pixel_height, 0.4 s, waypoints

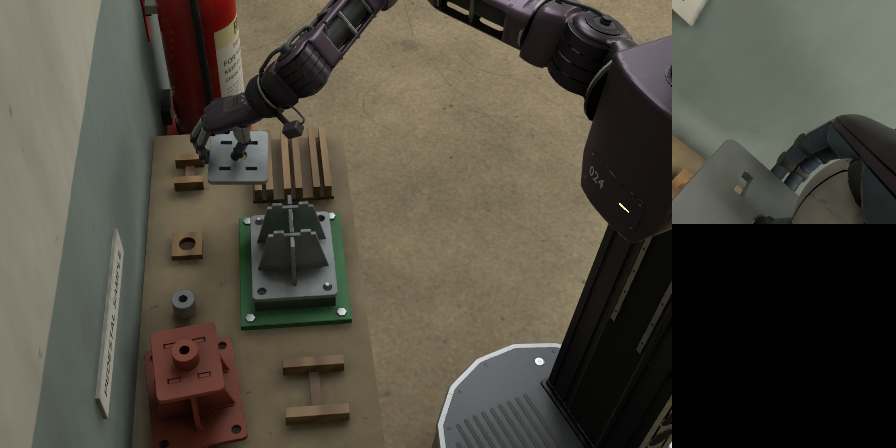R -169 918 925, -21 98 -1, -98 -21 -6, 27, tips 13 19 104, 19 58 105, 5 58 105, -8 35 47, -18 34 43. Base. Camera 1088, 1 76 65, 100 -1 0

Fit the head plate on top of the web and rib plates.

R258188170500498498485t503529490i498486496m500489495r499501499l500501500 B500500500
